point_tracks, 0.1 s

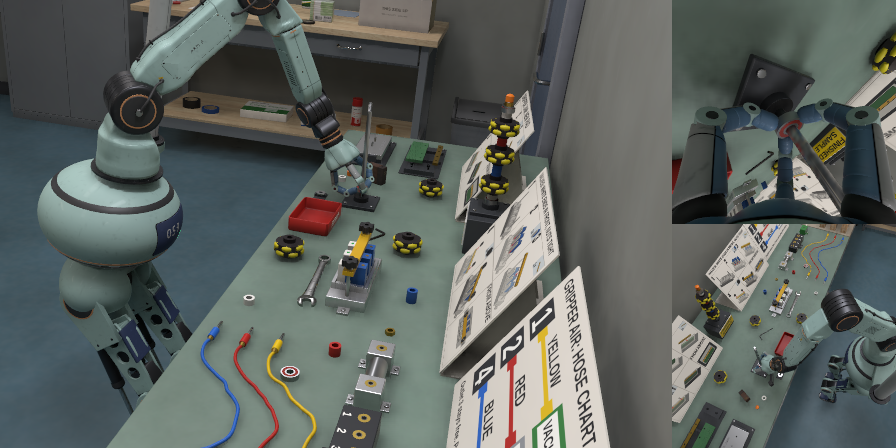R 69 -82 1921, 50 84 22, 83 -38 -41, 24, tips 0 -16 126, 21 13 133, -16 12 132. Base. Camera 755, 8 -91 -42
0: (338.7, 152.5, 1.894)
1: (354.2, 195.0, 1.929)
2: (368.2, 188.4, 1.912)
3: (0.000, -0.016, 0.126)
4: (0.021, 0.013, 0.133)
5: (-0.016, 0.012, 0.132)
base: (0.000, 0.000, 0.000)

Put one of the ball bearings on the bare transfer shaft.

0: (337.8, 152.9, 1.894)
1: (355.6, 194.4, 1.927)
2: (365.3, 189.7, 1.914)
3: (0.000, -0.017, 0.126)
4: (0.020, 0.013, 0.133)
5: (-0.016, 0.011, 0.132)
